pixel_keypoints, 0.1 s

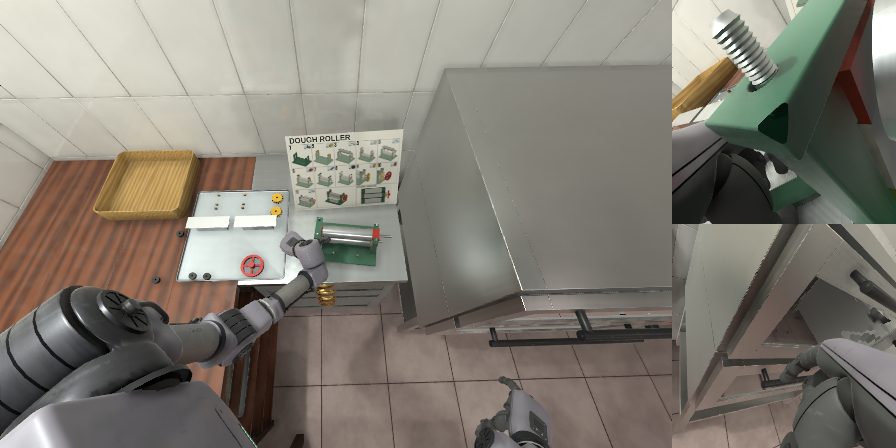R 369 411 600, 0 45 89, 69 -65 33, 62, tips 15 -6 124, 25 99 125, 5 44 74, -11 40 66, -27 37 59. L -145 93 1002, -2 43 90, 70 65 -30, 18, tips 16 -24 109, 23 -69 110, 5 -43 75, -11 -40 66, -27 -38 60. Base. Head 43 63. Camera 939, 0 -45 -89

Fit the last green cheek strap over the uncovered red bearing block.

R693780500649791498668740502t500500500i500500500m500500500r500500500l500501500 L458518507466542505457530508t500500500i500499500m500500500r500500500l500500500 B500500500
